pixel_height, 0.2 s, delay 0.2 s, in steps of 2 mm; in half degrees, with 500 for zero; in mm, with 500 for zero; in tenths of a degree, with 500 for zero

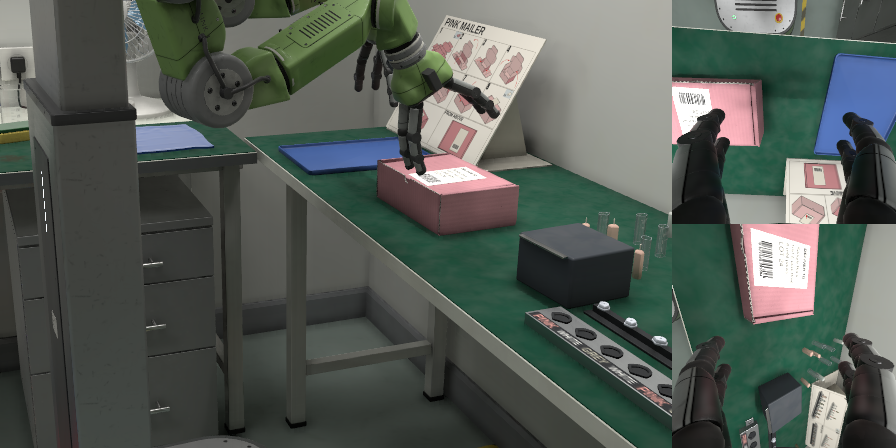R 186 354 1471, 48 85 22, 78 -53 34, 126, tips 18 -75 147, 18 74 146, -18 74 146, -18 -74 146. L 96 342 1769, 2 100 1, -41 0 91, 126, tips 18 74 146, 18 -74 147, -18 -74 146, -18 74 146. Base. Camera 1281, 1 32 95, 100 -2 0

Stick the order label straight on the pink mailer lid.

done
